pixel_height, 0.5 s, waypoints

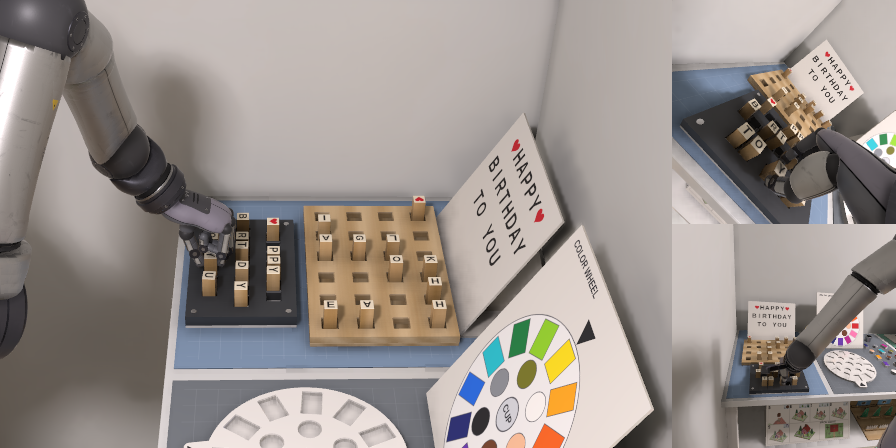R -123 889 1116, 2 100 1, 100 -2 5, 5, tips 13 27 105, 13 51 106, 6 37 56, -8 35 49. Base. Camera 927, 2 60 80, 100 -4 0

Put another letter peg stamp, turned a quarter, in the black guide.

R210245059500500500507t500496500i500504500m500500500r500500500 B500500500
